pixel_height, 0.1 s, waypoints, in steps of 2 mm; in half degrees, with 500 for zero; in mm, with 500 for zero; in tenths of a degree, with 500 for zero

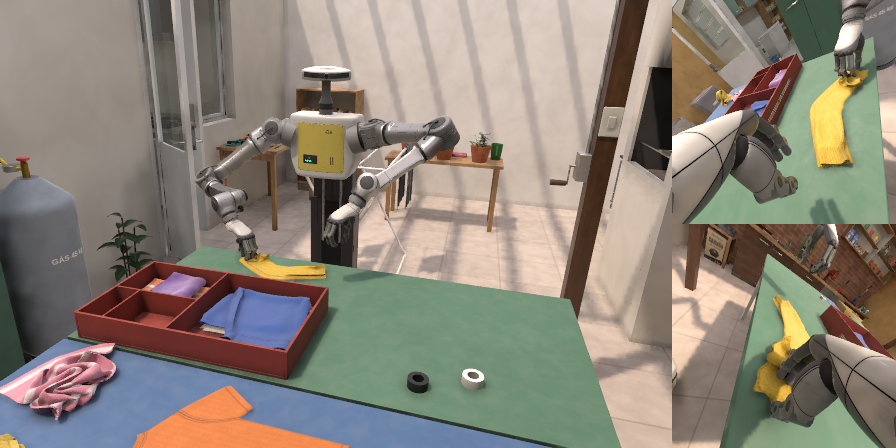R -344 777 1755, 4 100 -3, 77 -5 -63, 32, tips 15 26 134, 25 75 135, 6 75 136, -11 76 132. L 20 642 1587, 0 100 0, 88 0 47, 31, tips 15 -27 134, 25 -74 135, 6 -75 135, -11 -75 131. Base. Camera 1595, 1 34 94, 100 -2 0

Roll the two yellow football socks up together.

R246254408500500501501t500499500i500500500m500501500r500500500 L337240476500499500501t500499500i500501500m500501500r500501500 B499501500
